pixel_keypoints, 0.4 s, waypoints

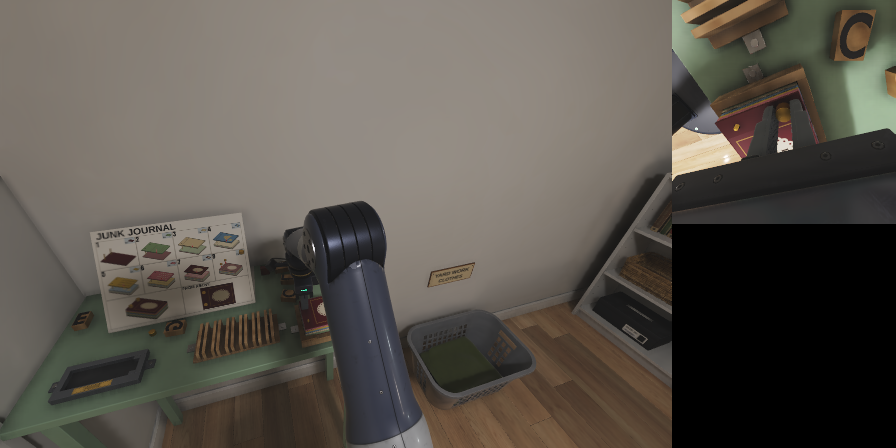R -94 232 801, 0 85 53, -20 -52 83, 17. Base. Camera 696, 0 -85 -53

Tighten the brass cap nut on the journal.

R465569500464623496471606505 B500500500
